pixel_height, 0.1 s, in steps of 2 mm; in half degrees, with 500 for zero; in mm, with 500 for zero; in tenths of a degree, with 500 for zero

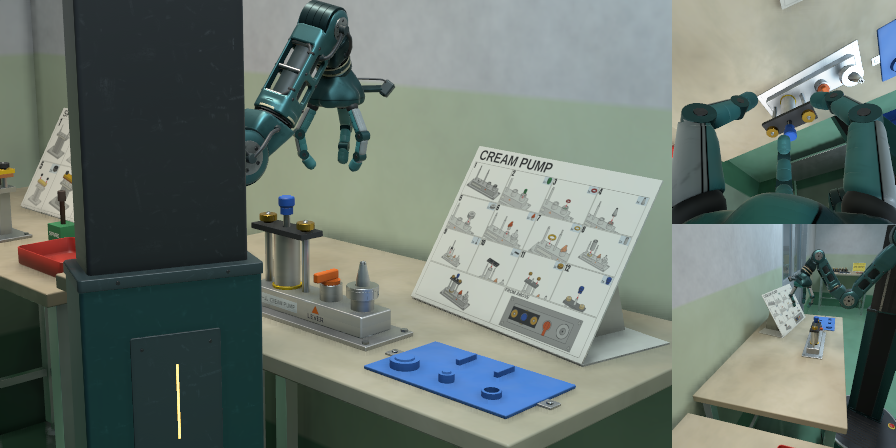R 0 289 1800, 0 100 0, -28 0 -96, 69, tips 0 -43 152, 37 22 152, -37 21 152. Base. Camera 1397, 0 22 98, 100 0 0

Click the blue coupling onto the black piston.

done
